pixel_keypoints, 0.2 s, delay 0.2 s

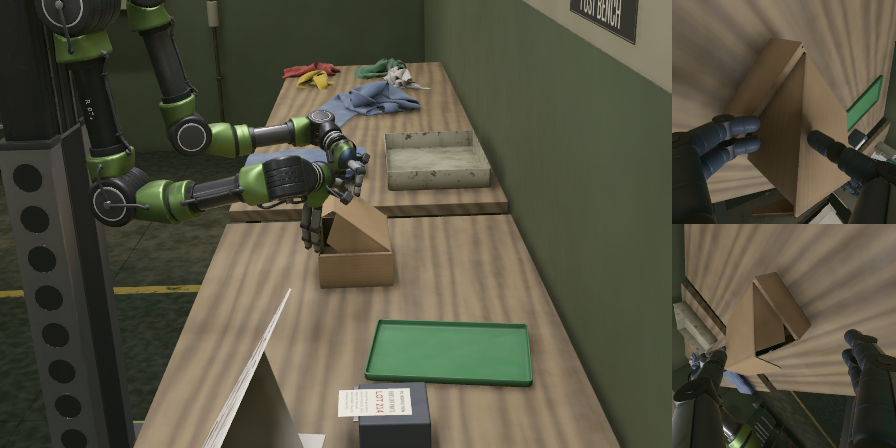R -13 -13 1812, 21 57 80, -49 77 -42, 126, tips 0 -74 146, 12 73 147, -12 73 147. L 38 -58 2134, 19 95 -24, 48 -30 -83, 46, tips 0 32 130, 12 -31 130, -12 -31 131. Base. Camera 819, -5 -94 -35

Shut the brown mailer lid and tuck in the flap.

R464424520481458517476515507t500520500i500479500m500480500 L504397500519459502508470499t500498499i500500500m500501501 B500500500
